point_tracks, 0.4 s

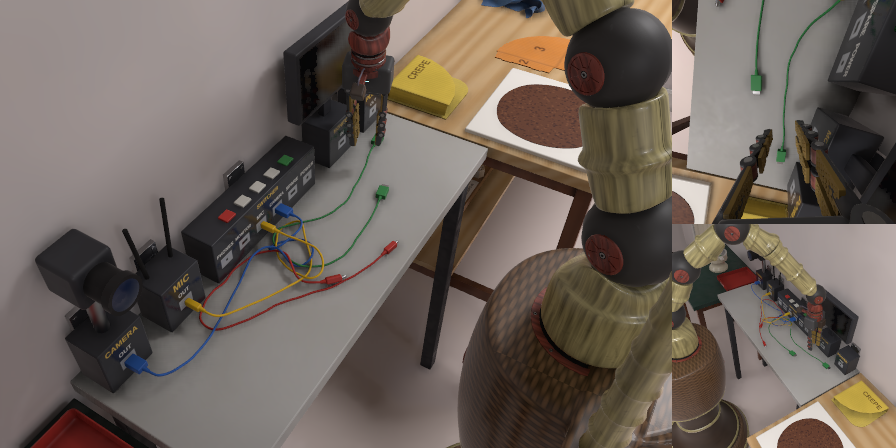R 63 -186 1345, 2 65 76, -98 -16 16, 37. Base. Camera 910, 0 -71 -71
0: (366.8, 84.8, 1.254)
1: (379.3, 134.2, 1.340)
2: (352.0, 130.5, 1.349)
base: (0.000, 0.000, 0.000)

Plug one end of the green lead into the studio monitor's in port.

0: (378.7, 73.3, 1.317)
1: (390.3, 122.1, 1.400)
2: (365.1, 116.3, 1.415)
